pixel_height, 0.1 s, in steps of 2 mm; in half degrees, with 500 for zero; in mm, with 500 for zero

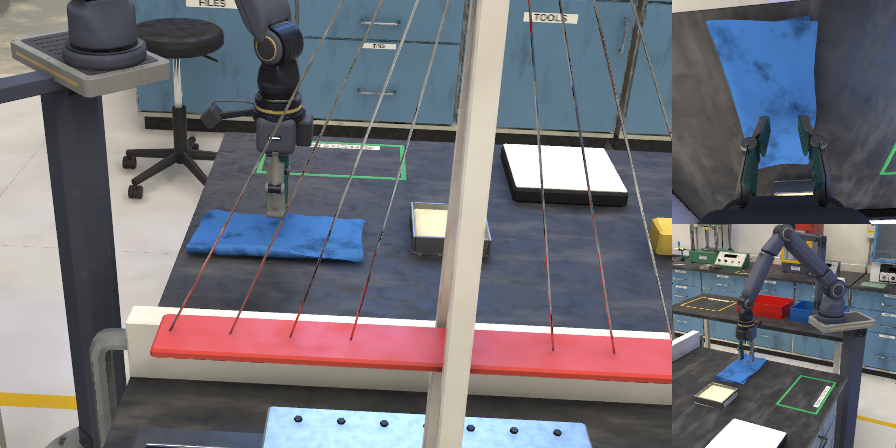R -63 589 1200, 0 100 0, 7 0 100, 36. Camera 1467, 2 46 89, 100 -3 0

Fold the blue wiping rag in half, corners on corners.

R279201437500503500500
